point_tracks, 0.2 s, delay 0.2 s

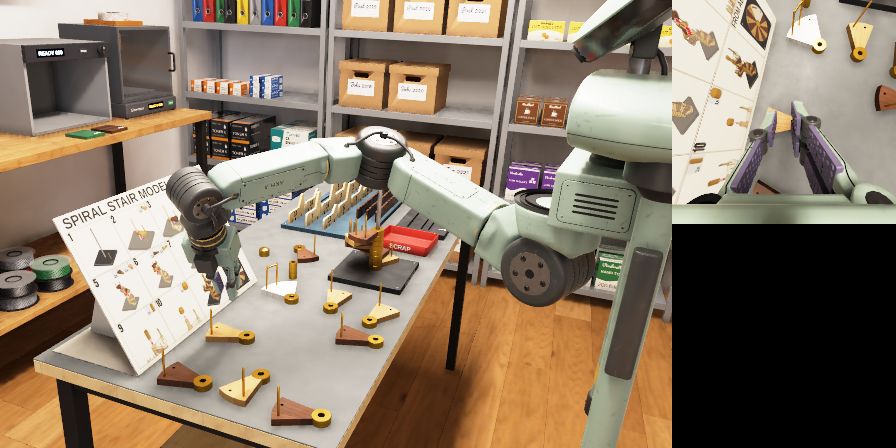R -206 114 1097, 6 65 76, 98 9 -15, 18. Base. Camera 604, 4 -94 -34
0: (211.1, 244.3, 1.006)
1: (215.4, 283.0, 1.100)
2: (234.8, 285.1, 1.094)
base: (0.000, 0.000, 0.000)

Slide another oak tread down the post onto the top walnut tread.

0: (183.2, 257.0, 0.980)
1: (193.6, 295.5, 1.075)
2: (212.3, 299.1, 1.065)
